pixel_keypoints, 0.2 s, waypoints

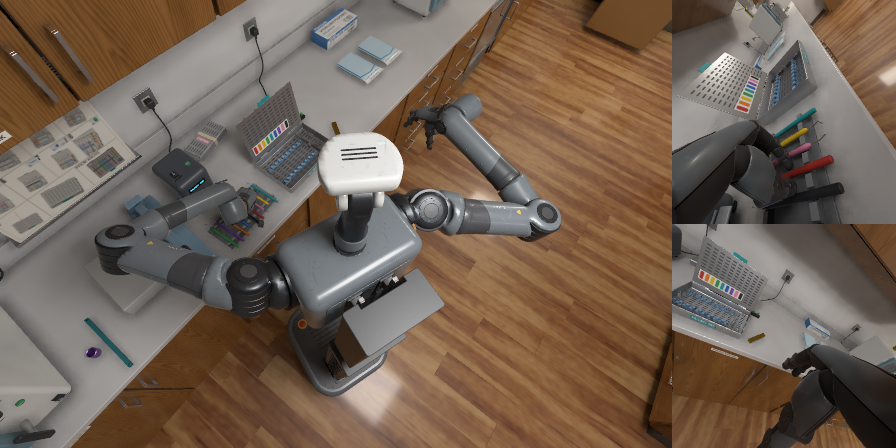R 285 -308 1138, -4 44 90, -52 -78 36, 96, tips 17 -13 122, 29 106 123, 6 107 125, -18 107 121. L -325 -62 1237, -26 33 91, -23 89 -39, 3, tips 16 -32 124, 25 -60 125, 6 -44 75, -13 -40 67. Base. Camera 1121, 4 -44 -90

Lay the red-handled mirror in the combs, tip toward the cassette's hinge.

R592326500 L413454500413476502414472498t501496500i500502501m500500500r500500501
